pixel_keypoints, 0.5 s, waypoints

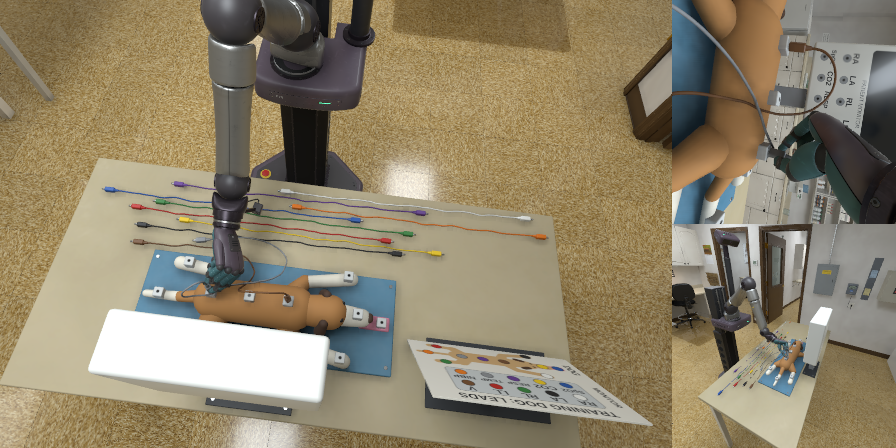R -282 137 953, -64 72 27, 62 69 -37, 0, tips 15 37 124, 15 59 126, 6 45 62, -10 43 56, -22 42 50. Base. Camera 1079, 5 -44 -90

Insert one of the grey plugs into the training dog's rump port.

R406533498372580501379597495t500490500i499508499m500499506r500498505l500498505 B500500500
